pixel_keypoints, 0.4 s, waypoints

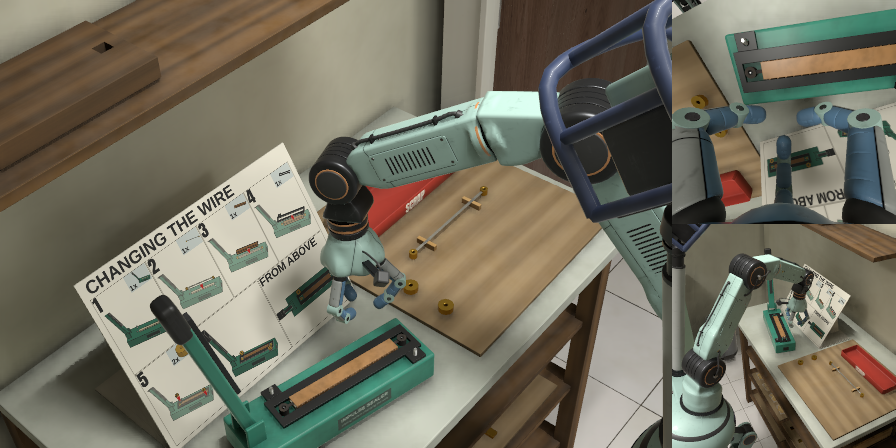R 36 129 1494, 12 81 57, -99 7 9, 36, tips 0 -30 134, 21 12 132, -20 12 133. Base. Camera 1214, -4 -74 -67

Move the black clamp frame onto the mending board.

R496562485520664476492650491t500501500i496497498m504498498 B500500500
